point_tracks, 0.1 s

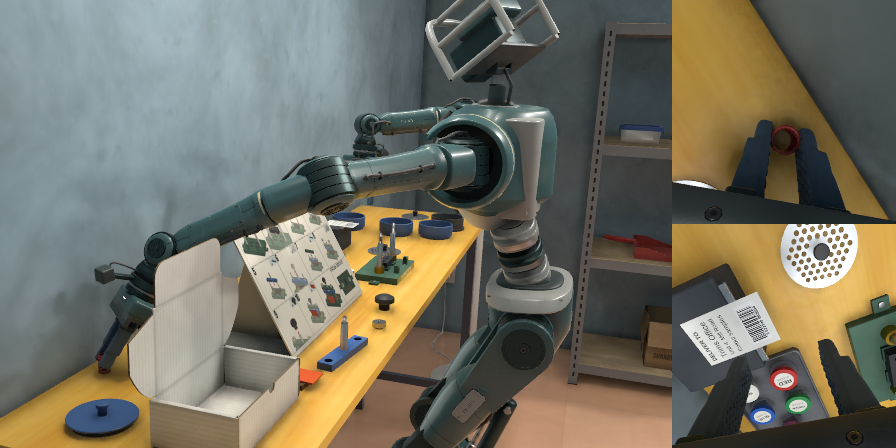R 66 -69 2055, -10 99 9, 87 13 -47, 54. L -394 229 1256, -50 87 -5, -46 -22 86, 20. Base. Camera 544, 3 -97 -22
0: (363.1, 155.5, 2.044)
1: (347.0, 196.8, 2.073)
2: (370.7, 199.9, 2.038)
10: (140.1, 295.7, 1.261)
11: (102.2, 352.5, 1.273)
12: (106.6, 361.3, 1.238)
base: (0.000, 0.000, 0.000)

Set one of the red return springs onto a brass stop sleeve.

0: (363.2, 155.4, 2.044)
1: (347.1, 196.8, 2.073)
2: (370.7, 199.8, 2.038)
10: (141.8, 280.3, 1.259)
11: (105.4, 339.1, 1.265)
12: (107.3, 343.6, 1.246)
